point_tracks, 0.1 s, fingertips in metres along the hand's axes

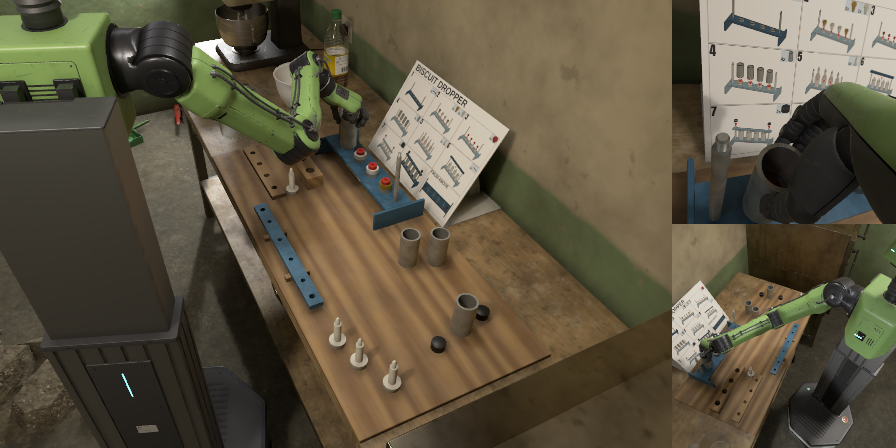R 36 -293 1551, 4 54 84, 99 11 -11, 40, tips 15 19 124, 24 74 125, 6 74 125, -10 43 56. Base. Camera 969, 0 -75 -66
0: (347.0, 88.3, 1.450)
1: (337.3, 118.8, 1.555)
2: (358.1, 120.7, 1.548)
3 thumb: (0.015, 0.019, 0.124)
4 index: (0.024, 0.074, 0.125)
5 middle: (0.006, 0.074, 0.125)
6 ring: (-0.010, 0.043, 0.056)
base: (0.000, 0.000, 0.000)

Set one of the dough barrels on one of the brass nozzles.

0: (347.1, 88.9, 1.451)
1: (337.0, 119.4, 1.556)
2: (358.5, 121.4, 1.549)
3 thumb: (0.015, 0.018, 0.124)
4 index: (0.024, 0.076, 0.125)
5 middle: (0.006, 0.076, 0.125)
6 ring: (-0.010, 0.042, 0.056)
